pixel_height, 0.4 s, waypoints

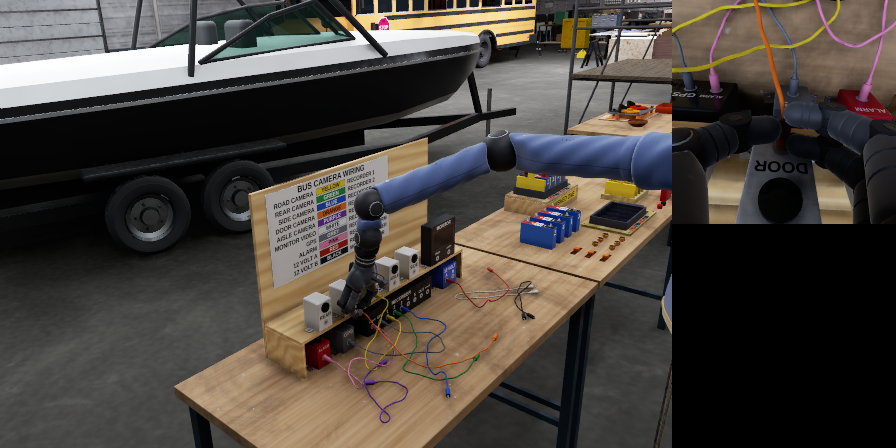R 23 867 1549, -15 98 14, -68 0 -74, 2, tips 0 -14 159, 15 9 159, -15 13 161. Base. Camera 1012, -2 35 94, 100 5 0

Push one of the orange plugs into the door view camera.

R353309146500500500498t500515490i500491494m500485492 B500500500
